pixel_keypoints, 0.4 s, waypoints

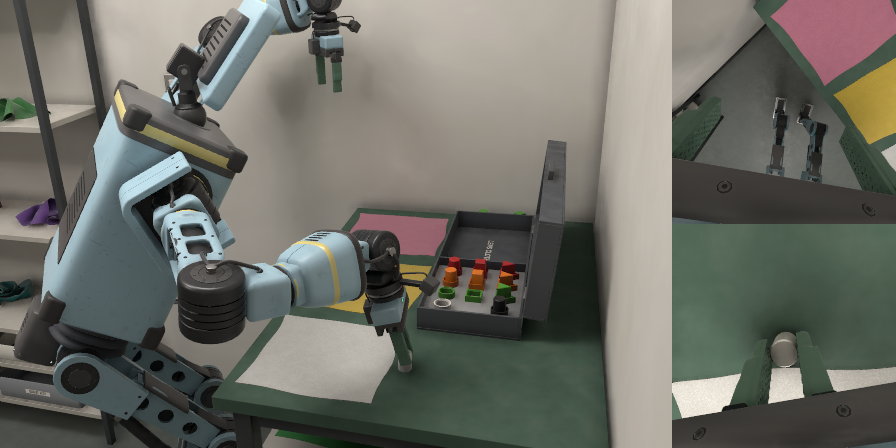R 124 231 1239, 30 90 32, -18 38 -91, 24. L -17 -358 1757, 5 92 38, 34 34 -88, 110. Base. Camera 718, -5 -93 -37

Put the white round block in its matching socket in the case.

R550599498569678496567695501 L490217500501296500484283500
